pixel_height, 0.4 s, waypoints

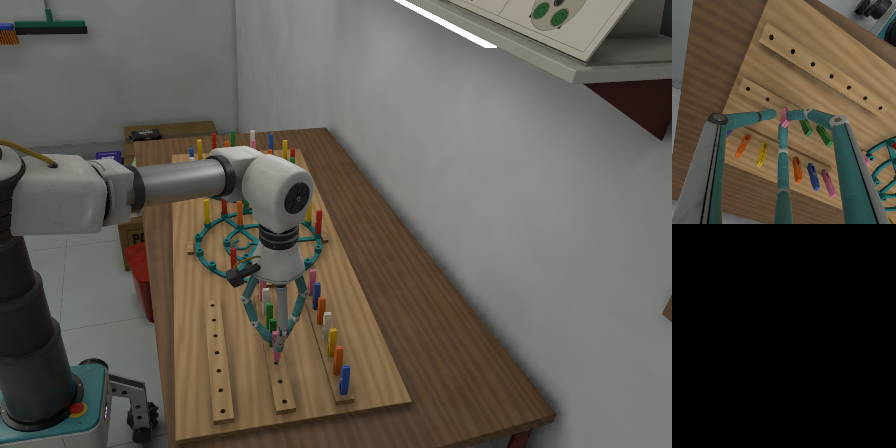R -54 679 687, 0 100 0, -24 0 97, 16, tips 0 -20 199, 11 5 199, -10 4 199. Base. Camera 769, 4 54 84, 100 -7 0

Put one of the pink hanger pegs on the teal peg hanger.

R276284167499500500485t500500500i494499499m507499498 B500500500
